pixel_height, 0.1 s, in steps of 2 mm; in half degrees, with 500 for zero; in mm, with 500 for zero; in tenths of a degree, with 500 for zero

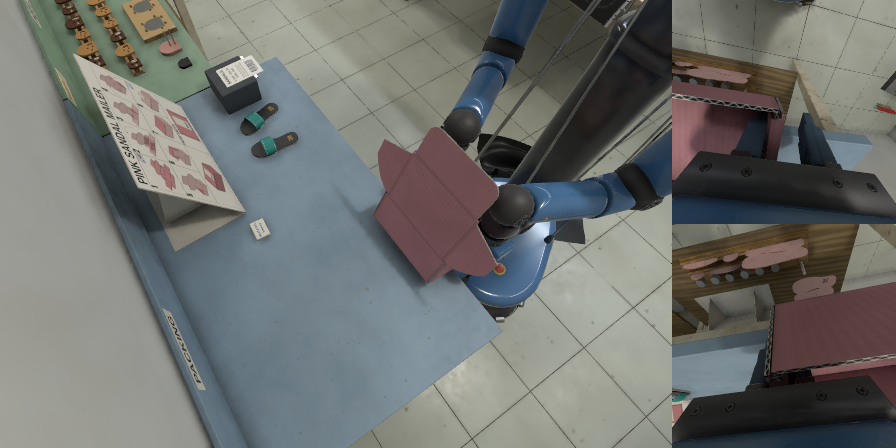R 149 838 471, -45 85 -29, 55 0 -84, 13. L 284 836 302, -6 99 -12, 56 -6 -83, 39. Base. Camera 1657, -3 90 43, 100 3 0

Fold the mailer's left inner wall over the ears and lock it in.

R403196409500500499487 L469266404500500500496
